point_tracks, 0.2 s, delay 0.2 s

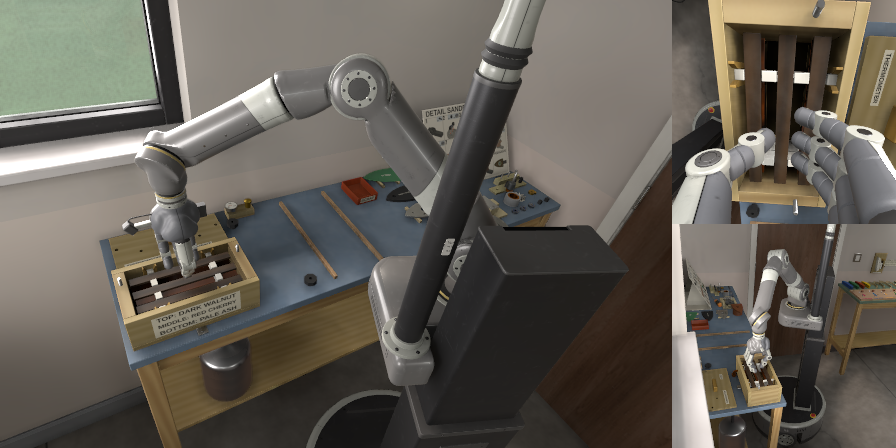R -353 90 983, -9 78 61, -50 -57 65, 19, tips 0 -23 177, 30 21 179, 0 19 178, -30 21 179. Base. Camera 866, 11 -77 -63
0: (175.3, 221.0, 0.909)
1: (185.1, 267.1, 0.971)
2: (180.6, 256.6, 0.996)
3: (0.000, -0.023, 0.177)
4: (0.030, 0.021, 0.179)
5: (0.000, 0.019, 0.178)
6: (-0.030, 0.021, 0.179)
base: (0.000, 0.000, 0.000)

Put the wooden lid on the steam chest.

0: (168.5, 201.6, 0.943)
1: (178.1, 246.6, 1.006)
2: (174.1, 237.3, 1.029)
3: (0.000, -0.022, 0.176)
4: (0.030, 0.019, 0.178)
5: (0.000, 0.019, 0.179)
6: (-0.030, 0.019, 0.178)
